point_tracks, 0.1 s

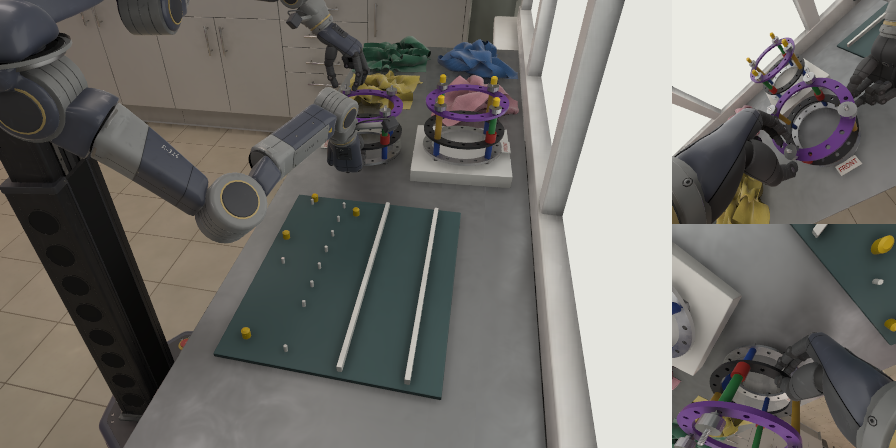R 53 -176 1176, 20 -34 92, -2 94 35, 0, tips 15 39 123, 24 54 125, 6 53 126, -10 43 56, -22 42 51. L 23 -344 1237, 4 79 62, -96 -14 25, 35, tips 15 -22 124, 24 -72 126, 6 -72 125, -10 -40 66, -21 -39 60. Base. Camera 641, -4 -79 -62
0: (348.7, 158.7, 1.066)
1: (358.0, 142.9, 1.172)
2: (357.8, 151.4, 1.179)
3: (0.015, 0.039, 0.123)
4: (0.024, 0.054, 0.125)
5: (0.006, 0.053, 0.126)
6: (-0.010, 0.043, 0.056)
7: (-0.022, 0.042, 0.051)
10: (342.8, 32.2, 1.163)
11: (333.6, 81.4, 1.244)
12: (355.2, 83.1, 1.230)
13: (0.015, -0.022, 0.124)
14: (0.024, -0.072, 0.126)
15: (0.006, -0.072, 0.125)
16: (-0.010, -0.040, 0.066)
17: (-0.021, -0.039, 0.060)
base: (0.000, 0.000, 0.000)

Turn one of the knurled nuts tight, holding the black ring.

0: (348.8, 158.5, 1.066)
1: (358.1, 142.9, 1.172)
2: (357.8, 151.4, 1.179)
3: (0.017, 0.065, 0.112)
4: (0.022, 0.045, 0.121)
5: (0.004, 0.028, 0.107)
10: (343.2, 32.8, 1.162)
11: (333.4, 83.4, 1.236)
12: (356.0, 82.2, 1.236)
14: (0.024, -0.073, 0.126)
15: (0.006, -0.071, 0.125)
